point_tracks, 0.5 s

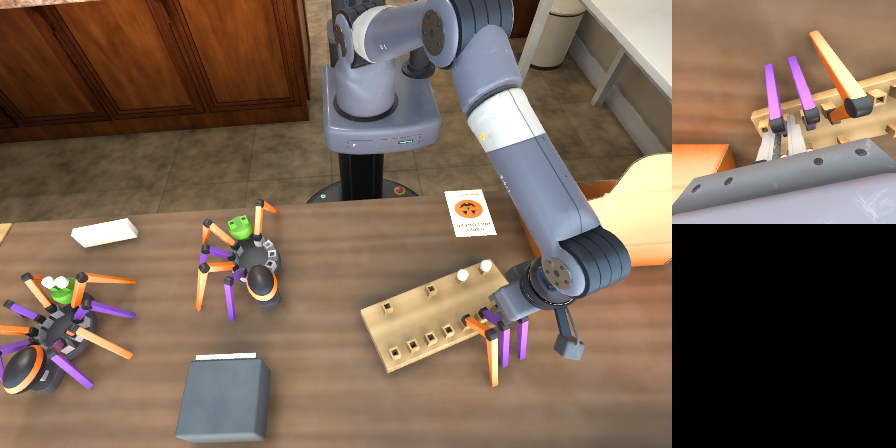R 293 145 645, 1 45 89, -93 33 -16, 12. Base. Camera 687, -7 -59 -80
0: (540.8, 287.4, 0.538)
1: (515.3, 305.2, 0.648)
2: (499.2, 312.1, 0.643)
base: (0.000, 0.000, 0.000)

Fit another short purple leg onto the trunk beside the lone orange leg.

0: (533.7, 252.0, 0.511)
1: (503.3, 278.1, 0.620)
2: (493.8, 283.9, 0.615)
